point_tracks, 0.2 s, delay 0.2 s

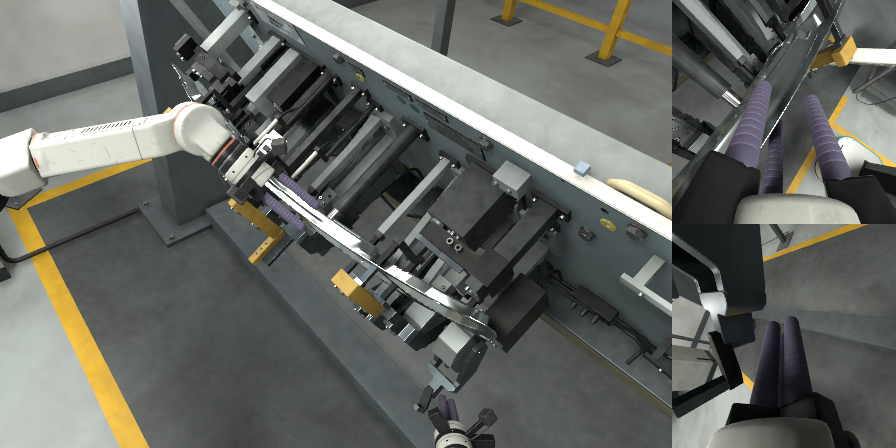R 235 386 1114, 7 -31 95, 100 -2 -8, 8. L -60 -12 947, 75 63 19, -15 44 -88, 46. Camera 1800, 0 -73 -69
0: (452.3, 442.6, 1.000)
1: (437.6, 402.7, 1.115)
2: (450.9, 402.8, 1.113)
10: (251.0, 173.8, 0.923)
11: (298.6, 224.6, 0.917)
12: (305.9, 209.0, 0.976)

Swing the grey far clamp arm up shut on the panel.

0: (449.8, 432.5, 1.028)
1: (437.3, 392.3, 1.140)
2: (446.7, 392.3, 1.139)
10: (251.3, 174.0, 0.925)
11: (301.3, 219.2, 0.939)
12: (303.6, 214.4, 0.957)
